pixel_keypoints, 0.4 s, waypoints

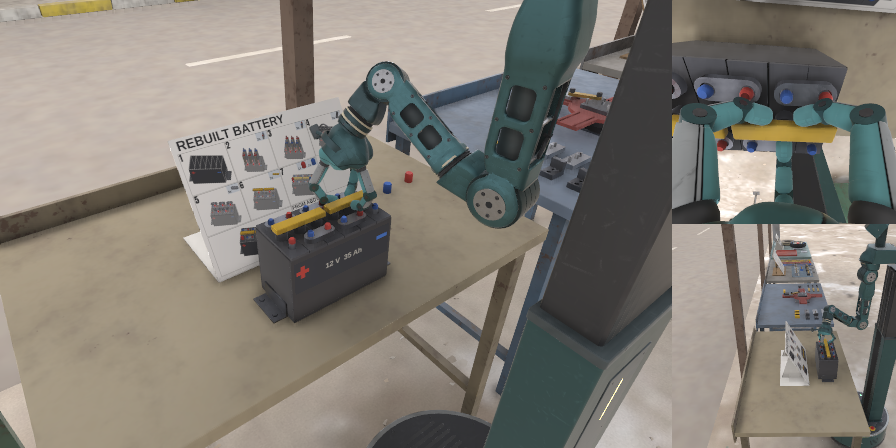R 19 -41 923, 0 82 57, 98 -10 15, 29, tips 0 -22 137, 17 10 137, -23 13 137. Base. Camera 664, 1 -82 -57

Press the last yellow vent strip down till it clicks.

R509384500498469500520465499t500508499i498499500m500499500 B500500500
